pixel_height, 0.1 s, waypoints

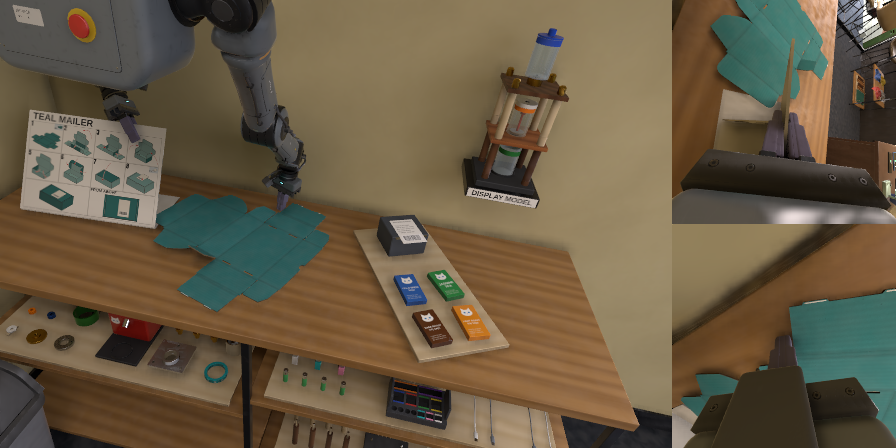R -101 822 1265, -12 99 7, 86 14 -49, 0. L -540 603 1230, 51 70 -49, -16 -48 -86, 9. Base. Camera 836, 6 57 82, 99 -10 0

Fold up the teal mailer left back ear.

R287208014500500500501 L135137233500501496491 B500500500
